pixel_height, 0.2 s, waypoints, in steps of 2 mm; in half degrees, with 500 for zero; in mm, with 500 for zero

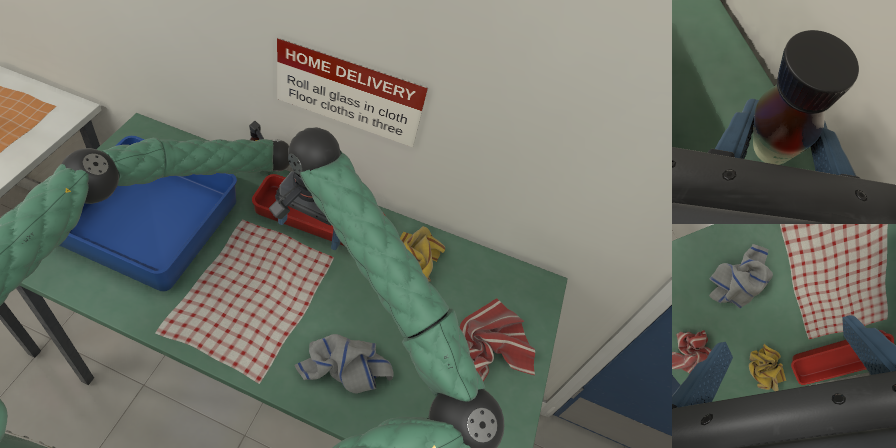R 15 857 672, 0 100 0, -88 0 47, 110. L -154 1195 1240, -36 60 71, 89 0 45, 49. Camera 2140, 6 78 63, 100 -8 0

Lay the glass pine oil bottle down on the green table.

R308229641500500500500 L255143488500499499495
